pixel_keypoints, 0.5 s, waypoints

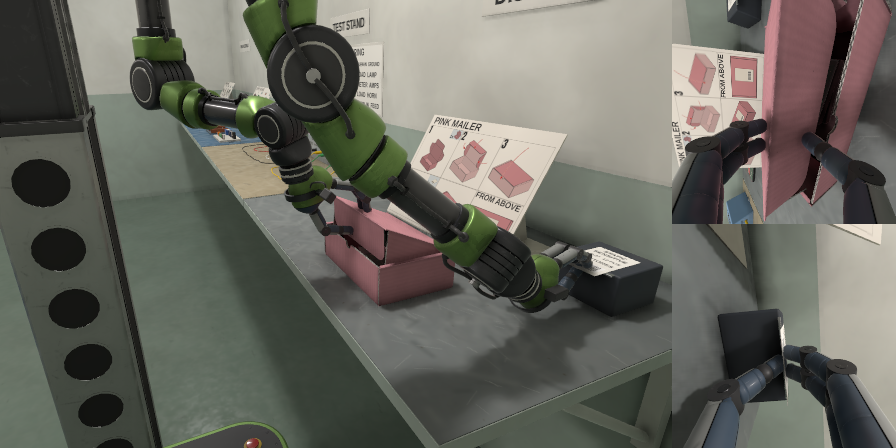R 411 71 729, 85 -19 48, -1 -94 -35, 0, tips 0 -6 144, 12 6 146, -12 6 146. L 37 -14 847, 74 44 51, -54 84 5, 38, tips 0 28 146, 12 -26 146, -12 -27 146. Base. Camera 403, -2 -94 -35

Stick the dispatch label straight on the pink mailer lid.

R694589499737572501740552498t500515492i500488495m500488494 L468455504510511503522478502t500499500i500500500m500502500 B500500500
